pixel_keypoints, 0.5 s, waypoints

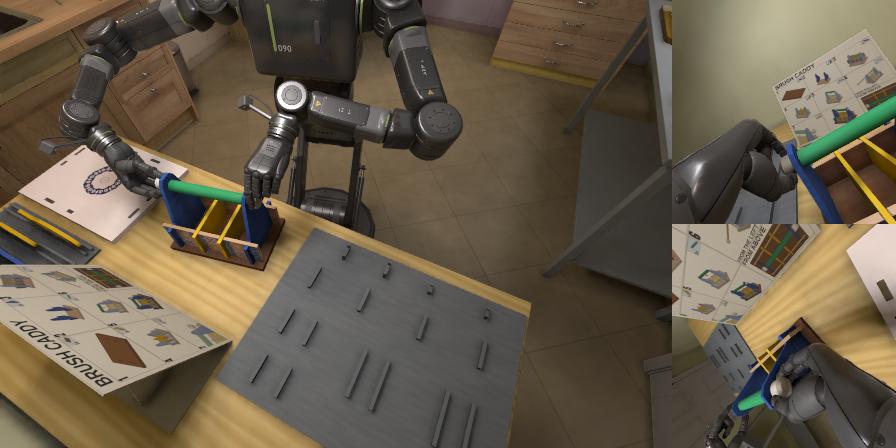R -404 -95 731, 96 22 -17, -8 80 59, 21, tips 15 29 124, 22 64 126, 5 65 125, -12 59 121, -28 60 109. L -174 -53 690, -23 81 53, 24 -48 84, 14, tips 15 -25 124, 15 -64 125, 7 -45 63, -10 -43 56, -22 -42 51. Base. Camera 720, -1 -57 -82

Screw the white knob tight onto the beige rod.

R283425503322438503330440504t505528489i498484494m500493497r500500500l500500500 L425385500421460492417466509t501480495i503521492m500500500r500500500l500500500 B500500500
